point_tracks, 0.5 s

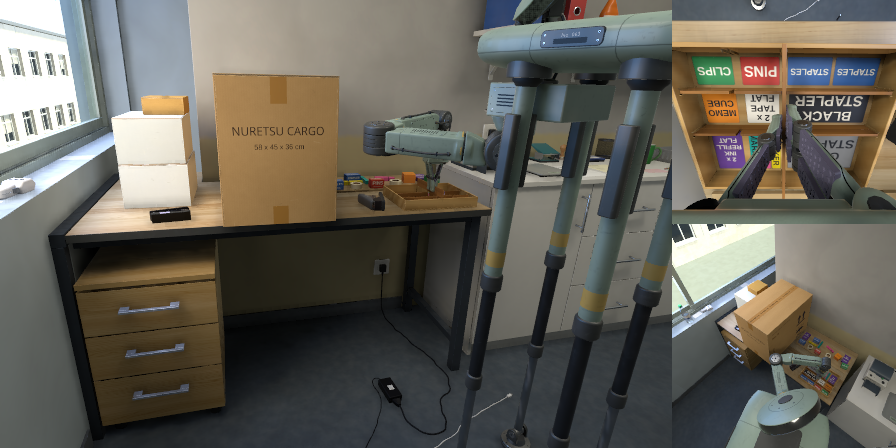R 368 -143 1589, -2 95 31, -97 6 -24, 3. Base. Camera 1194, 2 -94 -33
0: (435.0, 153.6, 1.552)
1: (434.7, 185.1, 1.592)
2: (429.2, 185.3, 1.587)
base: (0.000, 0.000, 0.000)

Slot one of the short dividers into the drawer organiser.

0: (435.7, 154.7, 1.551)
1: (434.7, 186.1, 1.592)
2: (429.9, 186.3, 1.588)
